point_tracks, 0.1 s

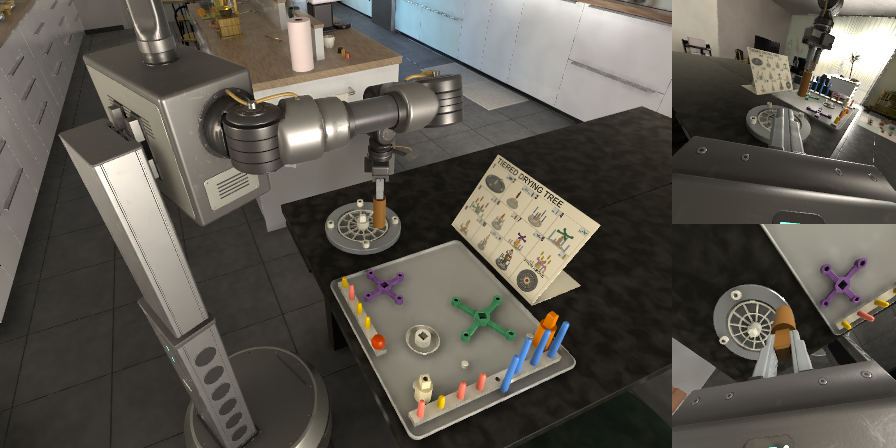R 129 -95 1230, 5 77 63, -7 64 -77, 18. L -147 -213 1470, 88 26 -39, -47 58 -66, 0. Base. Camera 1753, -5 -77 -64
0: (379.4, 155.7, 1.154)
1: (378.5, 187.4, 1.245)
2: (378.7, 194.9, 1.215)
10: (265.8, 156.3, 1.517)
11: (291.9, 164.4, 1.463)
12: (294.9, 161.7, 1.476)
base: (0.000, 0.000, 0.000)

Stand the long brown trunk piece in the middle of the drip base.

0: (369.4, 147.2, 1.200)
1: (369.1, 179.9, 1.284)
2: (369.5, 183.6, 1.268)
10: (265.8, 156.3, 1.517)
11: (291.9, 164.5, 1.463)
12: (295.0, 161.7, 1.476)
